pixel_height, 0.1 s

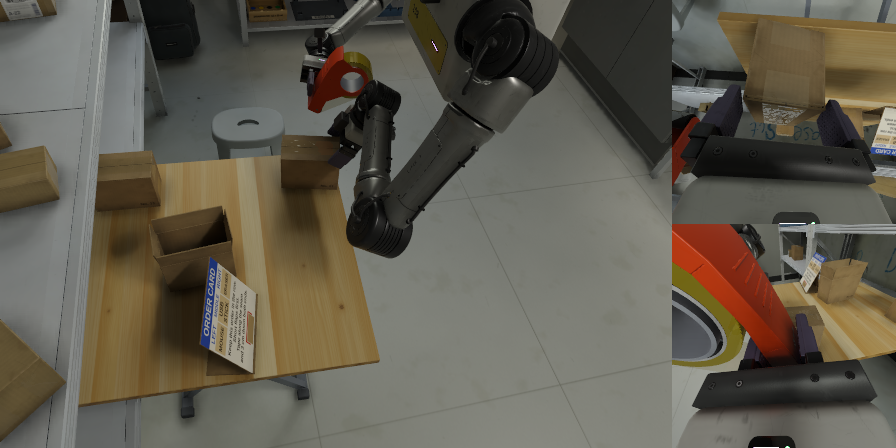R 14 797 1023, -2 -2 -100, -99 -13 2, 30. L 64 861 883, -50 87 -1, 2 0 -100, 94. Base. Camera 1079, 6 80 60, 100 -7 0

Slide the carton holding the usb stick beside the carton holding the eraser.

R317088283500500500470 L331153196 B500500500
